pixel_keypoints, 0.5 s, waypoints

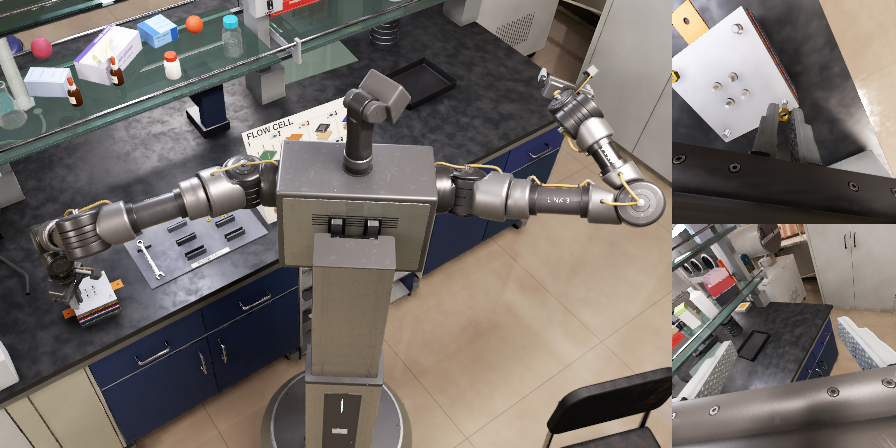R 597 -372 1760, 24 -50 83, 93 37 -4, 110. L -728 220 1891, -4 66 75, -20 74 -65, 13. Base. Camera 1710, 3 -65 -76

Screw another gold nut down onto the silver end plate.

R728310500 L231580503242622504242612501 B500500500
